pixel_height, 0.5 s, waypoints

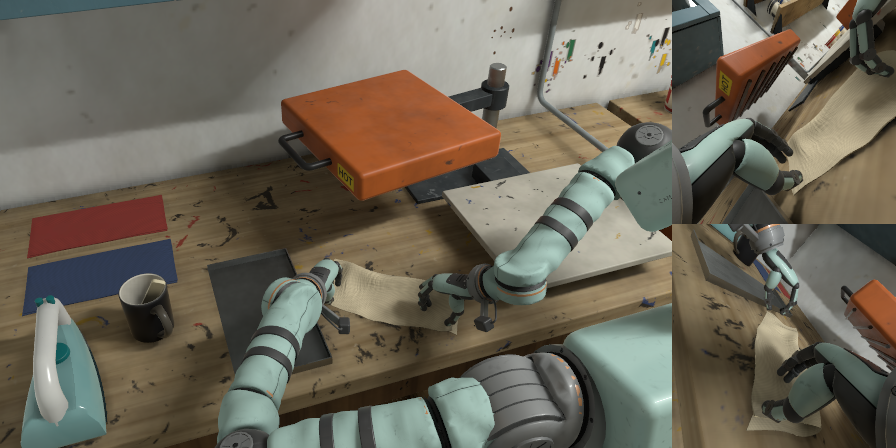R 173 813 790, -14 98 12, -74 -19 65, 36, tips 13 15 105, 18 64 105, 3 64 105. L -13 798 834, 13 90 42, -25 44 -86, 20, tips 12 -23 104, 18 -56 105, 4 -56 105. Camera 832, -1 61 79, 100 1 0

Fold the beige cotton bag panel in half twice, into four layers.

R436312018500500500501t500499500i500500500m500500500 L334283052481500506501t500500500i500500500m500501500
